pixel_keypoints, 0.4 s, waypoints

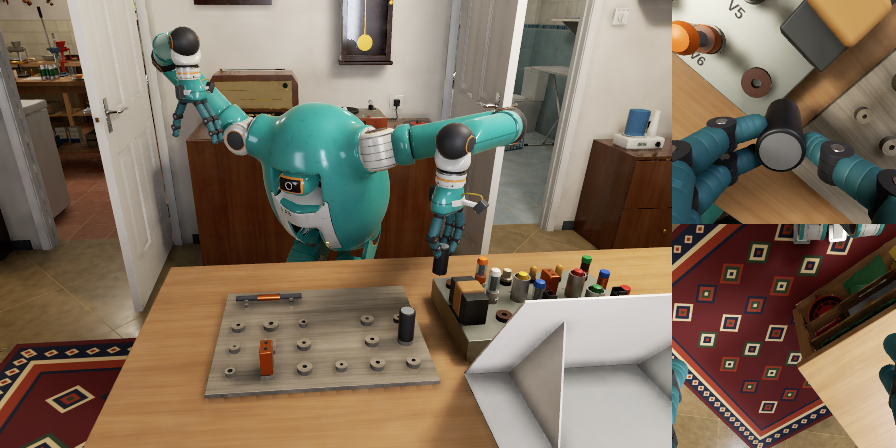R -380 -243 1244, 0 91 41, 89 19 -42, 126, tips 0 -75 146, 12 74 147, -12 74 147. L 229 52 988, -1 91 42, -67 31 -67, 22, tips 0 20 144, 12 -19 146, -12 -20 146. Base. Camera 610, 0 -91 -41

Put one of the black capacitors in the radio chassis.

R354298500340361500381370500 L625465515615544518621537509t500477489i500518494m500520492 B500500500
